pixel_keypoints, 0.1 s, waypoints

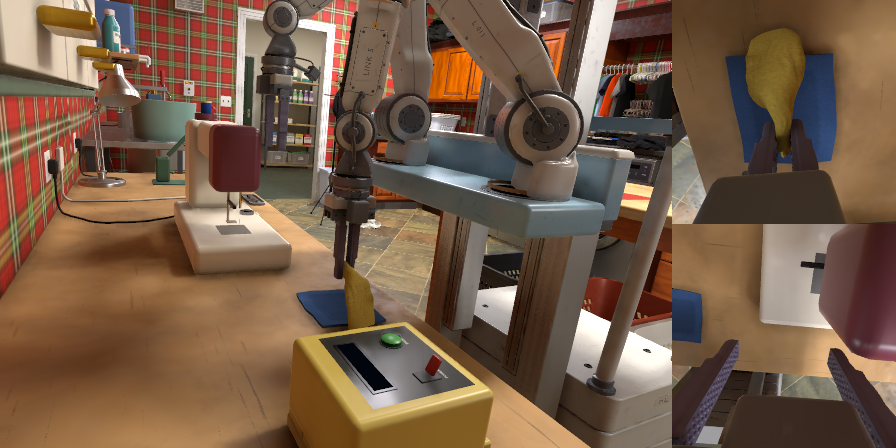R -132 -174 927, -8 97 24, -42 -26 87, 80. L 14 84 769, -8 97 24, -91 3 -42, 10. Camera 344, 8 -97 -24

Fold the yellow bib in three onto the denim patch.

R441291500 L502494558490586558501585554
